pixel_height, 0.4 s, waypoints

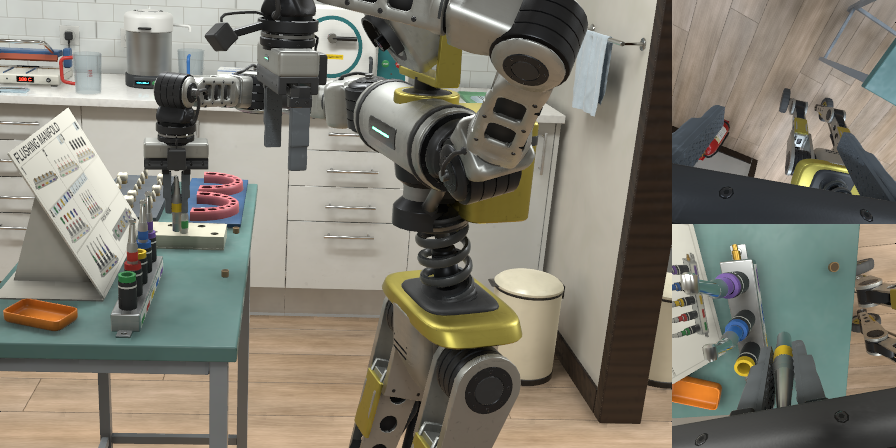R -266 465 1519, 0 100 0, 98 0 19, 17. L -51 237 1029, 0 100 0, -30 0 95, 110. Base. Camera 626, 1 30 95, 100 -5 0

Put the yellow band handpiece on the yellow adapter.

R139215156500539500483 L283147389 B500500500
